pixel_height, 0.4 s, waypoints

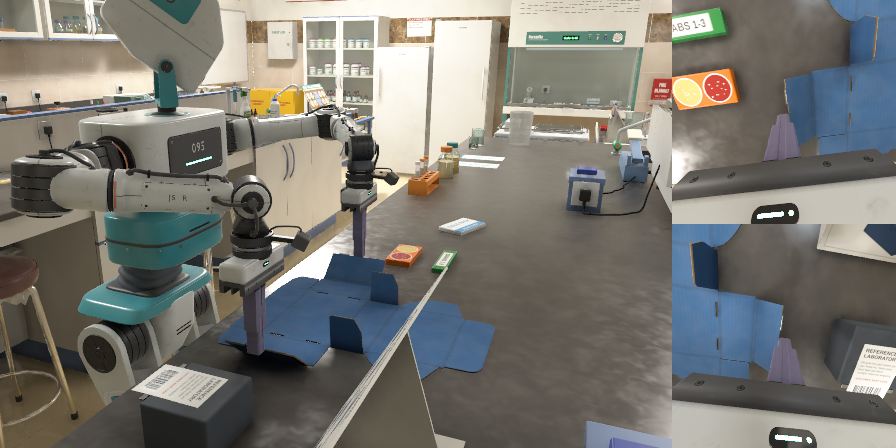R -135 483 874, -1 100 -1, -39 -1 -92, 0. L 58 483 1346, 0 100 1, -38 1 -93, 0. Base. Camera 544, 0 29 96, 100 0 0

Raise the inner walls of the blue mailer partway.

R250357046501500499501 L360254046499500500501 B500500500
